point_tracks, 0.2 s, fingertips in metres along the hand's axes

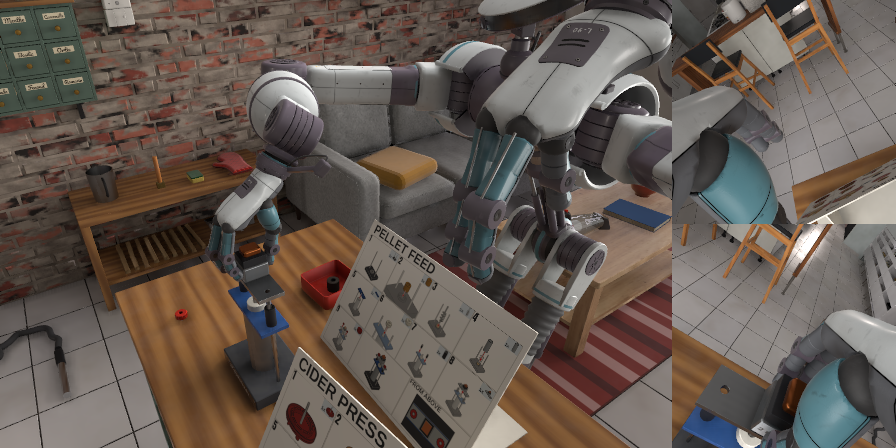R -155 70 899, 3 86 50, -85 29 -45, 44, tips 22 25 153, 34 90 155, 9 90 154. L 156 -3 425, 3 86 51, 76 -35 54, 119, tips 21 14 152, 30 -130 154, 6 -130 154. Base. Camera 793, -3 -86 -51
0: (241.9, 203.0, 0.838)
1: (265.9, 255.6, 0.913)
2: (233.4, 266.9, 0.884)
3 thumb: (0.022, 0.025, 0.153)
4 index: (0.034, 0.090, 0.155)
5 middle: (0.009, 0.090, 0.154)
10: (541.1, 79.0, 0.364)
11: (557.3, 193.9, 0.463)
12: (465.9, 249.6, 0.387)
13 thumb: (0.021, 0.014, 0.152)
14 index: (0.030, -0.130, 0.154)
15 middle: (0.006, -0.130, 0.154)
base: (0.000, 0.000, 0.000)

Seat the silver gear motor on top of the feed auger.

0: (241.3, 201.9, 0.840)
1: (262.0, 256.1, 0.910)
2: (236.9, 264.8, 0.888)
3 thumb: (0.023, 0.051, 0.147)
4 index: (0.033, 0.076, 0.152)
5 middle: (0.009, 0.077, 0.150)
10: (541.5, 78.4, 0.365)
11: (557.6, 193.4, 0.463)
12: (466.4, 248.9, 0.388)
